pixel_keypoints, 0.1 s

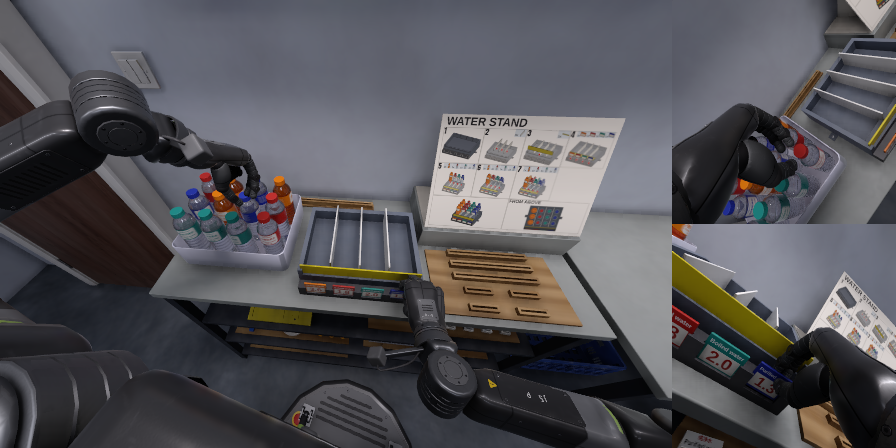R 170 166 558, 7 15 99, 5 -99 14, 1, tips 14 39 123, 24 55 126, 7 54 126, -10 43 56, -22 41 51. L -187 -57 467, 2 67 74, -51 64 -57, 15, tips 15 -32 125, 24 -62 125, 7 -62 126, -10 -40 66, -21 -39 59. Base. Head 19 45. Camera 586, -2 -67 -74

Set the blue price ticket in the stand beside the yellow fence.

R583614501568609500568592502t500496500i499504500m500504500r500500500l500500500 L385374500402463504413451496t500499500m500500500l499500500 B500500500
